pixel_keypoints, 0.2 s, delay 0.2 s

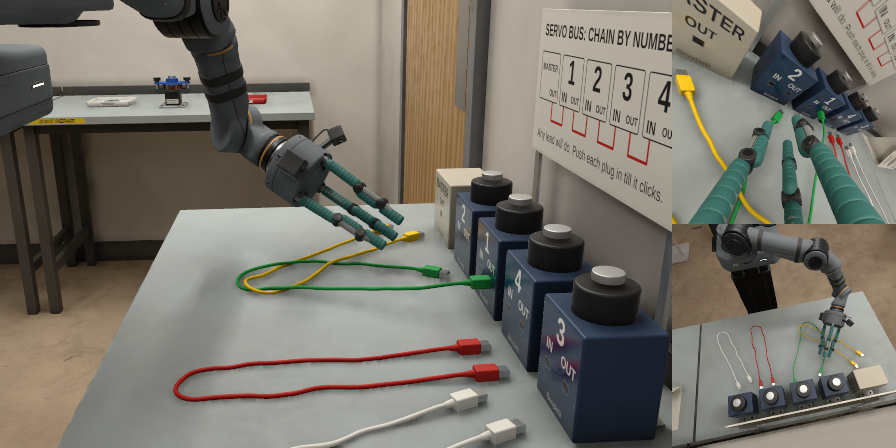R 76 10 1047, 80 55 -24, 40 -79 -47, 36. Base. Camera 1195, -1 -95 -31

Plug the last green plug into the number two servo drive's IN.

R511467495566553494583510494
